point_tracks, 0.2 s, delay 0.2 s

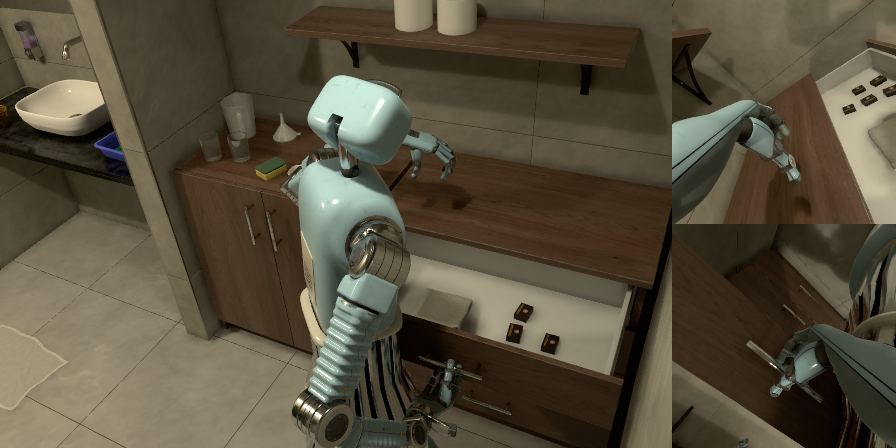R 292 361 1583, 31 -93 21, 38 32 86, 38, tips 16 61 130, 25 115 127, 7 115 127, -11 116 122, -28 118 106. L 271 -144 1816, 11 79 60, -97 -4 24, 68, tips 16 -42 128, 25 -126 127, 6 -127 127, -11 -127 122, -27 -130 106. Camera 1314, -11 -80 -60
0: (438.6, 414.4, 1.558)
1: (449.1, 365.4, 1.558)
2: (454.2, 368.4, 1.609)
3: (0.016, 0.061, 0.130)
4: (0.025, 0.115, 0.127)
5: (0.007, 0.115, 0.127)
6: (-0.011, 0.116, 0.122)
7: (-0.028, 0.118, 0.106)
10: (428.3, 136.2, 1.744)
11: (414.1, 172.5, 1.826)
12: (444.8, 173.1, 1.805)
13: (0.016, -0.042, 0.128)
14: (0.025, -0.126, 0.127)
15: (0.006, -0.127, 0.127)
16: (-0.011, -0.127, 0.122)
17: (-0.027, -0.130, 0.106)

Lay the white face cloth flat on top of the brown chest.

0: (439.7, 426.6, 1.548)
1: (450.7, 377.4, 1.549)
2: (455.5, 379.8, 1.597)
3: (0.016, 0.063, 0.127)
4: (0.026, 0.116, 0.127)
7: (-0.028, 0.119, 0.106)
10: (433.6, 171.0, 1.714)
11: (425.2, 204.3, 1.801)
12: (444.6, 209.9, 1.769)
13: (0.016, -0.058, 0.128)
14: (0.025, -0.115, 0.127)
15: (0.006, -0.115, 0.127)
16: (-0.011, -0.116, 0.122)
17: (-0.027, -0.118, 0.106)
